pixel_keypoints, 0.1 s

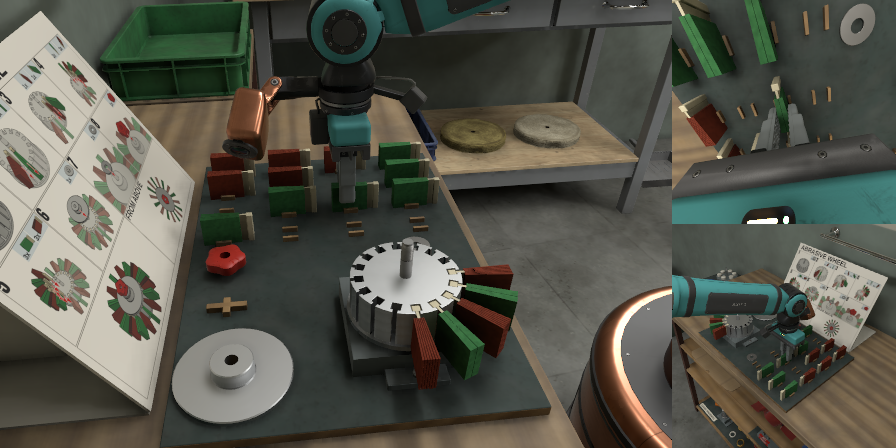R 14 -47 766, 1 82 57, 11 57 -82, 13. Camera 441, -1 -82 -57

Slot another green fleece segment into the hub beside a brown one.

R509317496508436489509448503
